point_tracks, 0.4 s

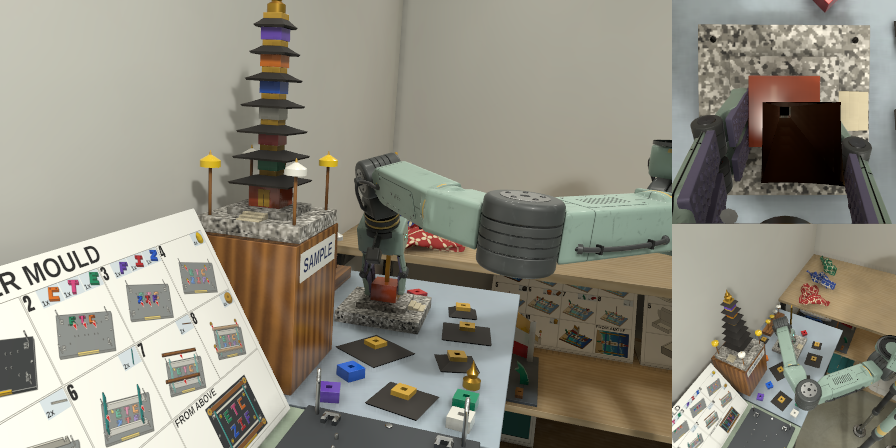R 96 116 1197, 9 81 58, 95 10 -28, 49. Base. Camera 427, 5 -98 -21
0: (382.0, 233.2, 1.128)
1: (367.3, 280.1, 1.207)
2: (402.0, 284.7, 1.188)
base: (0.000, 0.000, 0.000)

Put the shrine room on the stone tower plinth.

0: (381.9, 233.1, 1.128)
1: (364.1, 279.6, 1.209)
2: (405.3, 285.1, 1.186)
